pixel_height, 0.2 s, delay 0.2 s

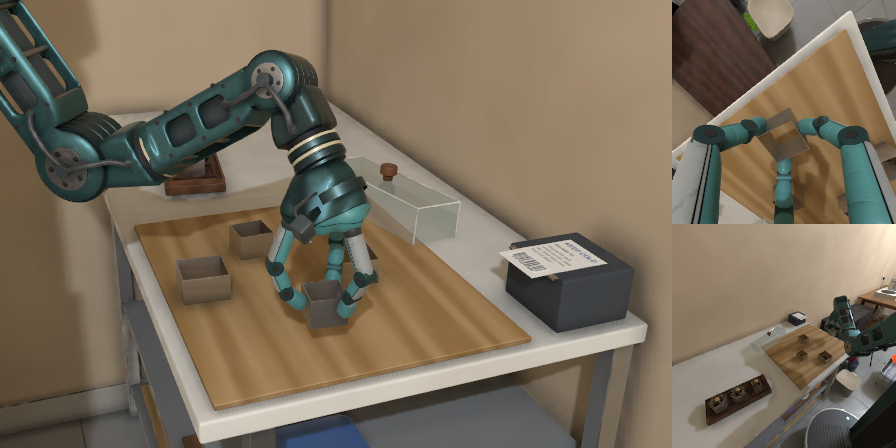R -4 454 827, 0 100 -1, -72 0 70, 45, tips 0 -32 152, 24 14 151, -28 16 152. Camera 541, 1 40 91, 100 -2 0

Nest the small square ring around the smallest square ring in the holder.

R323289093500500501485t500507498i496497499m508494498
